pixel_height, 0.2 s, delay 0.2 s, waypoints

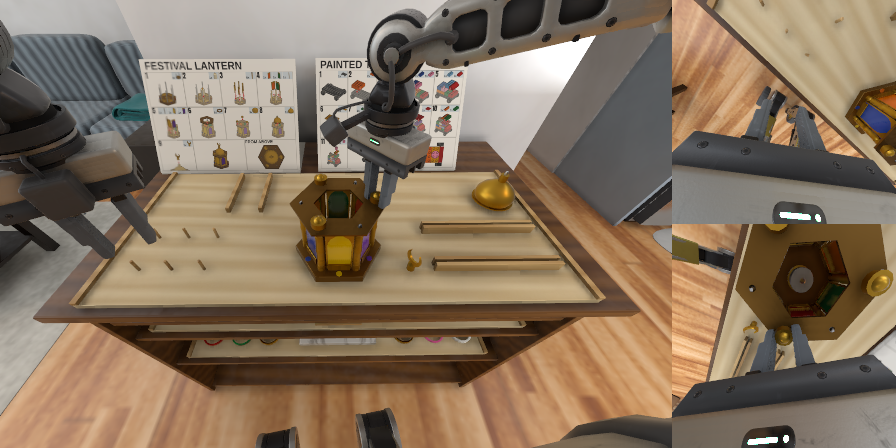R 71 266 326, 0 100 0, -65 0 76, 23. L -264 234 200, 0 100 0, 86 0 51, 36. Base. Head -9 46. Camera 428, 0 72 70, 100 0 0

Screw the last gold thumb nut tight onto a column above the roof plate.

R376194163500560500510 L125239194 E502500
